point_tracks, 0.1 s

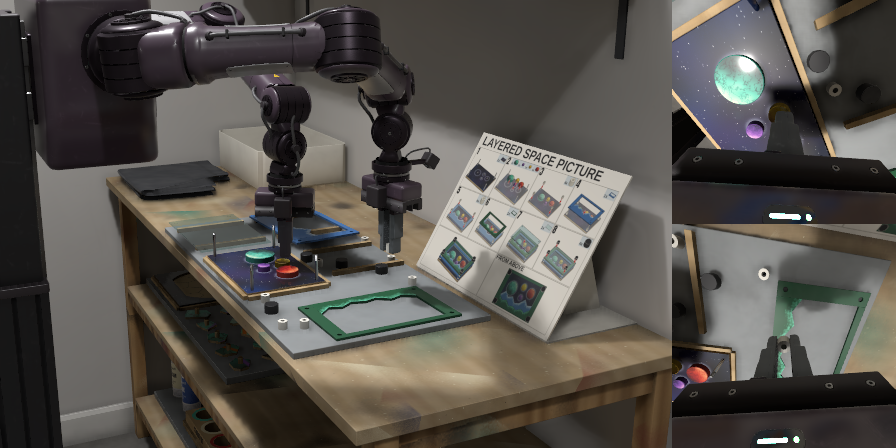R 97 37 1632, 0 96 28, 62 22 -75, 14. L -98 51 1780, -1 96 28, 100 3 -6, 0. Base. Camera 609, 0 -96 -28
0: (390.4, 178.3, 1.598)
1: (383.0, 241.5, 1.645)
2: (395.7, 246.0, 1.619)
10: (284.0, 189.3, 1.746)
11: (289.6, 249.2, 1.780)
12: (279.3, 248.9, 1.781)
base: (0.000, 0.000, 0.000)

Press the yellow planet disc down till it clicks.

0: (388.9, 177.8, 1.597)
1: (384.3, 241.9, 1.638)
2: (391.8, 244.6, 1.623)
10: (290.6, 175.1, 1.745)
11: (302.9, 235.6, 1.777)
12: (279.6, 234.6, 1.782)
